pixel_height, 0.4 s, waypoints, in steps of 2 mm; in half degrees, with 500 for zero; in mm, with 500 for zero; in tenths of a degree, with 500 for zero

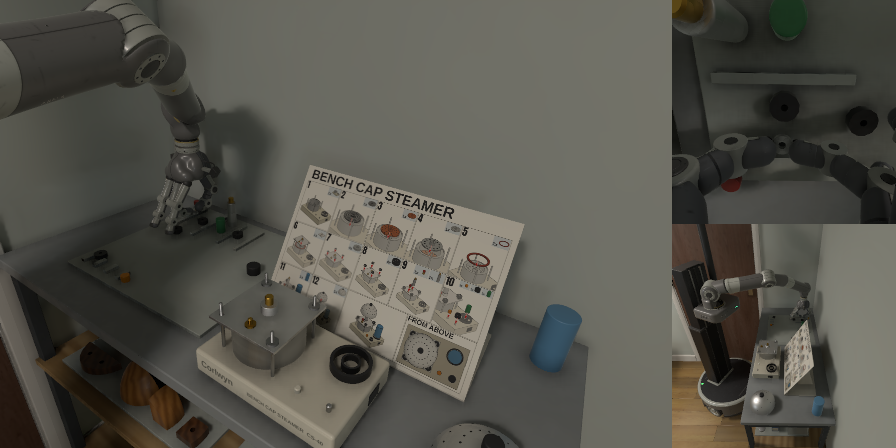R -357 505 1013, 0 100 0, -54 0 -84, 10, tips 0 -19 158, 30 102 173, 0 14 160, -30 101 174. Base. Camera 1342, 3 45 89, 100 -7 0

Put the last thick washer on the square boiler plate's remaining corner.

R193210420500500500490t500503499i500498501m500495498r500509494 B500500500
